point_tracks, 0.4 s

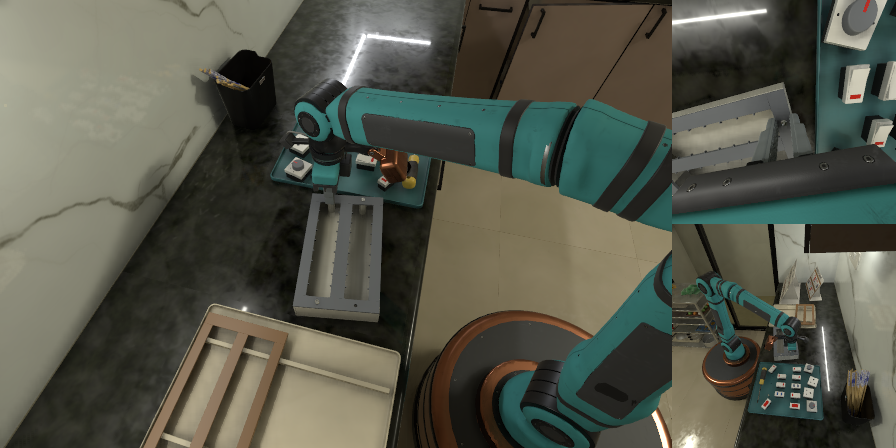R -12 -65 811, 3 57 82, 13 -81 57, 18. Base. Camera 692, -3 -57 -82
0: (327.1, 153.8, 0.713)
1: (328.4, 200.0, 0.801)
2: (330.8, 186.9, 0.822)
base: (0.000, 0.000, 0.000)

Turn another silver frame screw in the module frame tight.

0: (327.3, 153.9, 0.713)
1: (336.5, 197.2, 0.804)
2: (323.3, 189.1, 0.818)
